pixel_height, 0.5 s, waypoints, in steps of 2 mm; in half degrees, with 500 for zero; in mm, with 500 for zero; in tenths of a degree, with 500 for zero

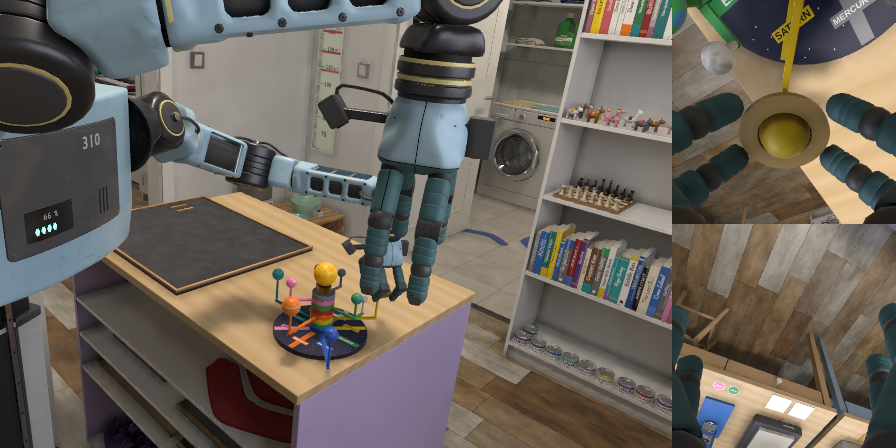R 80 183 436, 0 100 0, 29 0 96, 112, tips 19 -66 131, 19 66 131, -19 66 131, -19 -66 131. L 136 529 1010, -1 100 -1, -29 0 96, 43, tips 19 30 114, 19 -29 113, -19 -30 114, -19 31 114. Base. Camera 1400, 3 35 94, 100 -9 0

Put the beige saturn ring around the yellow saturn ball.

R407251608 L415276471500513500526t500513516i500486516m500486516r500512515 B500500500
